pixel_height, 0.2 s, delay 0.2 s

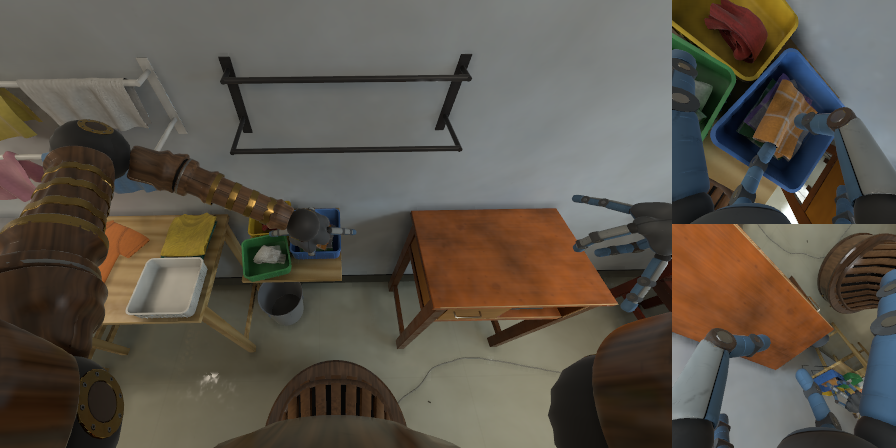R 660 592 338, -34 93 14, -94 -34 -2, 60, tips 0 -40 179, 146 0 158, 0 40 179, -146 0 157. L -82 772 507, 0 87 49, -2 -49 87, 46, tips 0 34 179, 140 0 162, 0 -32 179, -141 0 162. Base. Head 0 55. Camera 859, 0 82 58, 100 0 0

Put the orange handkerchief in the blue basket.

R591249266500500500501t500500500i500500501m500500500r500500500 L312232098500501501515t500507500i507500495m500492499r495500495
